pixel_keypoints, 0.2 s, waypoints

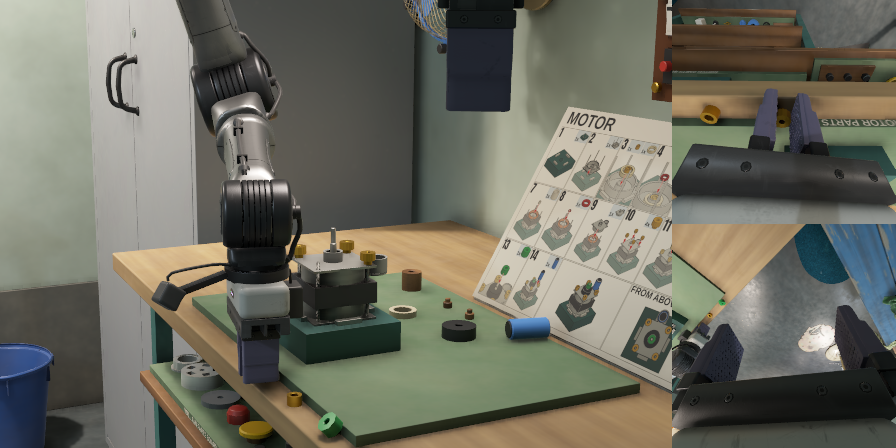R 93 -92 704, 0 98 21, -10 21 -97, 94. L -85 158 1171, 0 98 21, -25 -20 95, 16. Base. Camera 418, 0 -98 -21

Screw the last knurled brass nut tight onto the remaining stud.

R644086500 L420518496420672493425684499
